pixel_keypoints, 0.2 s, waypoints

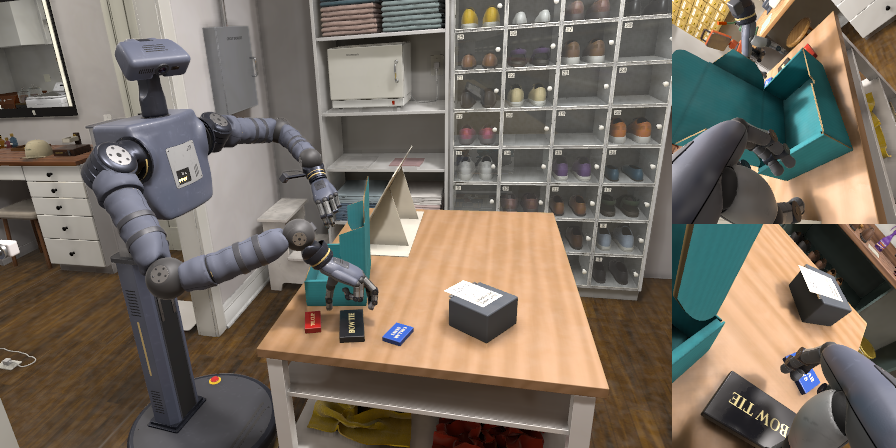R 34 193 1213, 7 93 36, 100 -7 -3, 85, tips 15 -3 125, 23 97 125, 6 97 125, -10 41 66, -21 39 59. L -22 -6 1595, 33 91 25, -12 -22 97, 30, tips 15 -24 124, 24 -70 125, 6 -70 125, -10 -40 66, -22 -39 60. Base. Camera 1523, -7 -93 -36

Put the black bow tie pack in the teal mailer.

R510557502494625502534621502t500500500i500500500m500501500r500500500l501500499 L479443500491493503493499497t500500500i500500500m500500500r500500500l500500500 B500500500
